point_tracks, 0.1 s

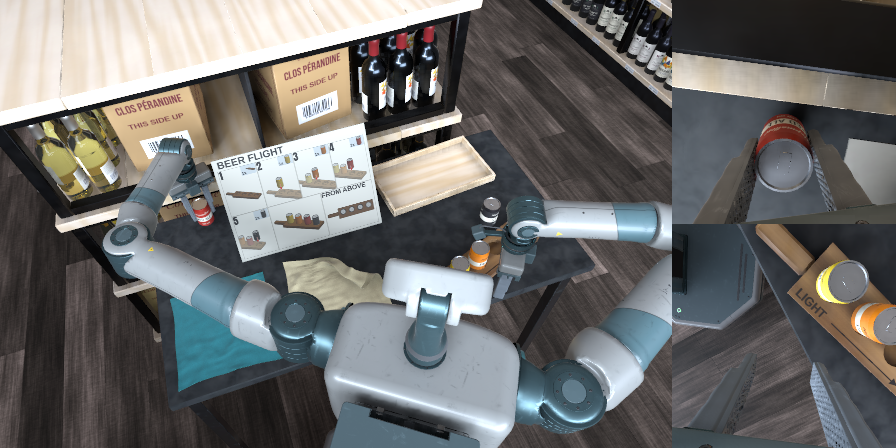R 401 141 1193, 7 60 80, 31 -77 55, 58. L -412 -38 1513, 7 60 79, 83 -48 29, 50. Base. Camera 1205, -7 -60 -80
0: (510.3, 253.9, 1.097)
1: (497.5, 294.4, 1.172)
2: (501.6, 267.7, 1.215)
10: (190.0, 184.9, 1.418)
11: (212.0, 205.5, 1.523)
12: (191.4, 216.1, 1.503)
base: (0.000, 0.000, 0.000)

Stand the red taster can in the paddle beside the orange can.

10: (186.8, 177.7, 1.394)
11: (208.6, 199.5, 1.499)
12: (189.2, 209.5, 1.480)
